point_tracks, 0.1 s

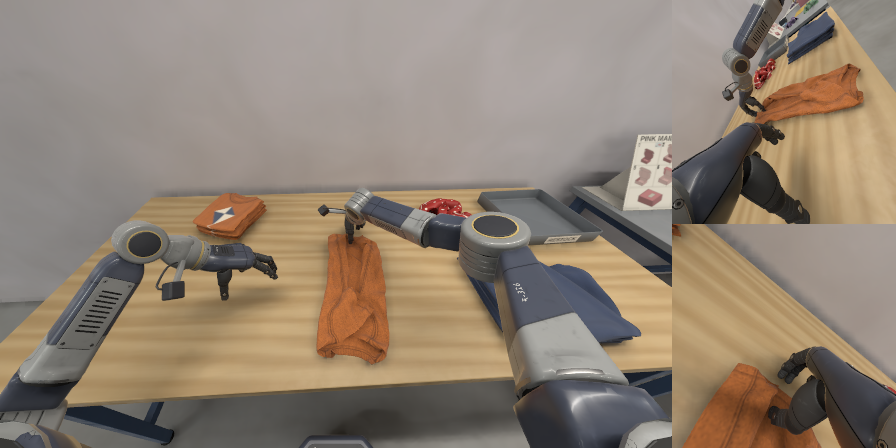R 51 40 805, 0 78 62, 0 -62 78, 41, tips 14 19 124, 23 75 125, 7 75 125, -10 40 66, -21 39 59. L -209 146 543, 6 73 68, -86 38 -33, 96, tips 15 12 123, 24 -106 124, 7 -107 125, -10 -40 66, -22 -39 60. Base. Head 0 40. Camera 1386, 0 -76 -65
0: (350.6, 206.6, 0.730)
1: (349.5, 240.0, 0.781)
2: (348.7, 228.7, 0.829)
3: (0.014, 0.019, 0.124)
4: (0.023, 0.075, 0.125)
5: (0.007, 0.075, 0.125)
6: (-0.010, 0.040, 0.066)
7: (-0.021, 0.039, 0.059)
10: (230.2, 251.1, 0.462)
11: (224.3, 294.9, 0.523)
12: (271.8, 272.5, 0.562)
13: (0.015, 0.012, 0.123)
14: (0.024, -0.106, 0.124)
15: (0.007, -0.107, 0.125)
16: (-0.010, -0.040, 0.066)
17: (-0.022, -0.039, 0.060)
base: (0.000, 0.000, 0.000)
head: (-0.001, 0.701)

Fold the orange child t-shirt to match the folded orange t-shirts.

0: (350.6, 207.4, 0.732)
1: (349.5, 240.8, 0.782)
2: (348.7, 229.3, 0.831)
3: (0.016, 0.018, 0.124)
5: (0.006, 0.075, 0.125)
10: (230.4, 251.0, 0.462)
11: (224.4, 294.7, 0.524)
12: (271.8, 272.4, 0.563)
13: (0.016, 0.013, 0.123)
16: (-0.010, -0.040, 0.067)
17: (-0.021, -0.039, 0.060)
